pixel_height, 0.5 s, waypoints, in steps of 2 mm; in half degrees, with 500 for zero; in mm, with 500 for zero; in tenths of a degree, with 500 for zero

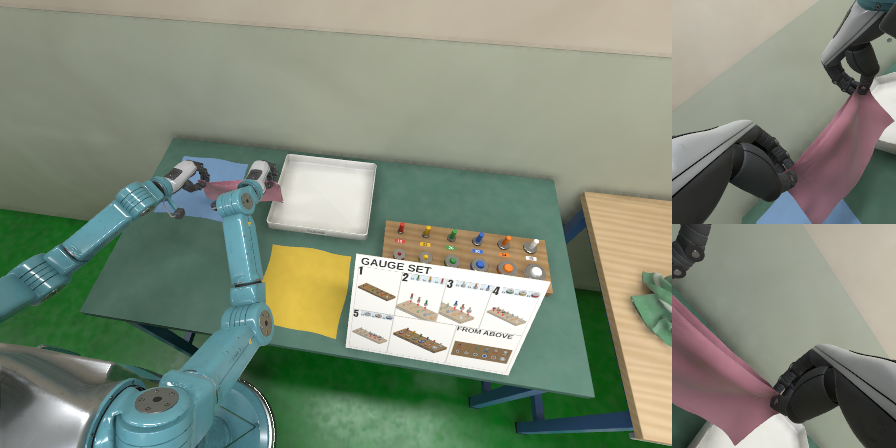R -207 829 649, 21 90 38, 14 -42 90, 1, tips 16 40 123, 21 56 125, 4 57 125. L -404 828 649, 20 91 37, -31 42 -85, 2, tips 16 -40 122, 21 -56 124, 4 -58 124. Base. Camera 1834, -2 86 52, 100 2 0

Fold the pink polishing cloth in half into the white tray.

R270180503500500500499t501506498i500496499m500498499 L203181503499500500499t500498499i500502499m500500500 B513490489
